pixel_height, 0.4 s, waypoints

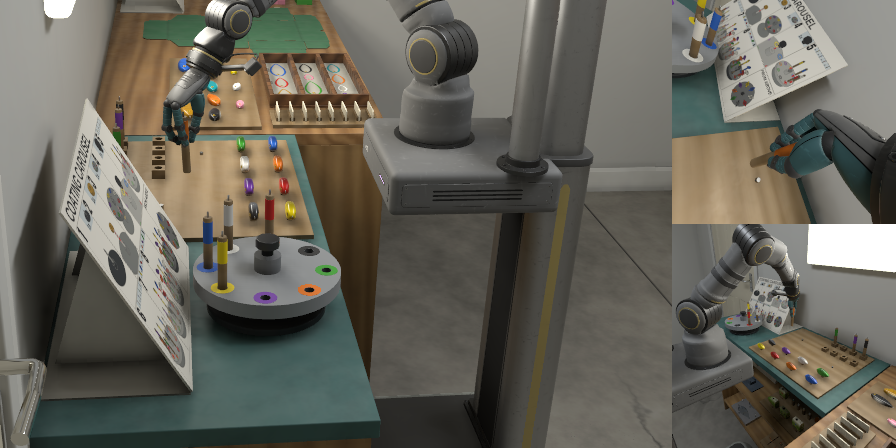R -229 629 1653, 0 100 1, -71 0 -70, 6, tips 13 27 105, 21 44 106, 6 47 106. Base. Camera 785, 2 43 90, 100 -5 0

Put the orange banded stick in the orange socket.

R222156185499457500494t501507499i500497499m500496498 B500500500
